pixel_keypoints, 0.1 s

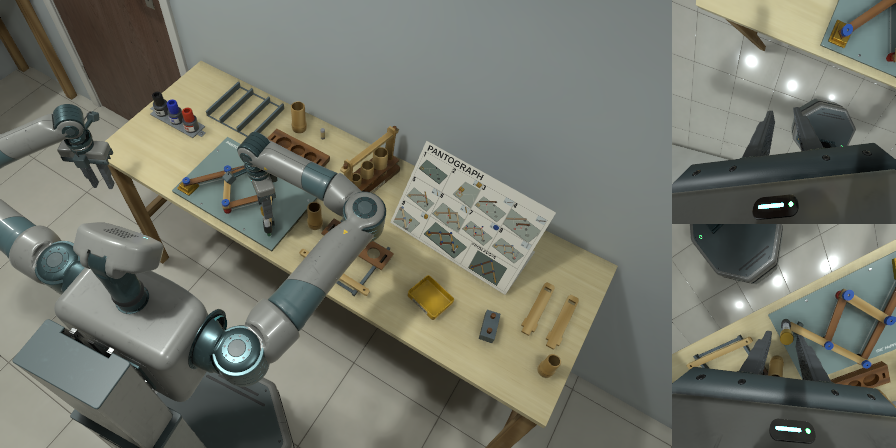R -208 -48 1673, 0 55 83, -37 -77 51, 46. L -689 -121 1680, -1 55 83, 100 9 -5, 36. Base. Camera 1534, 0 -55 -83

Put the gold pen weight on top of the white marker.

R437446470445497472437471472 L253398500 B500500500
